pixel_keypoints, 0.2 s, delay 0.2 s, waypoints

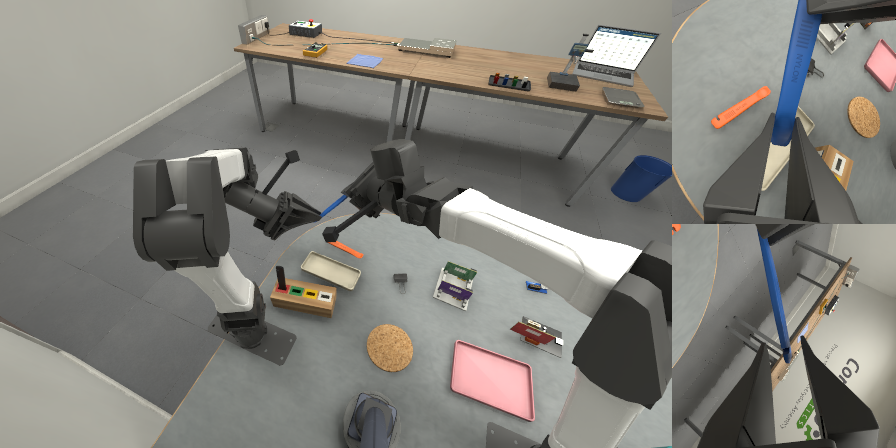R 29 -62 639, -29 -29 91, -65 -64 -41, 28. L -46 -22 664, 81 43 40, 13 53 -84, 17. Camera 643, 0 -66 -75

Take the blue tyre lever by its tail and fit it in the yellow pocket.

R531477511 L433448501480490506479480497
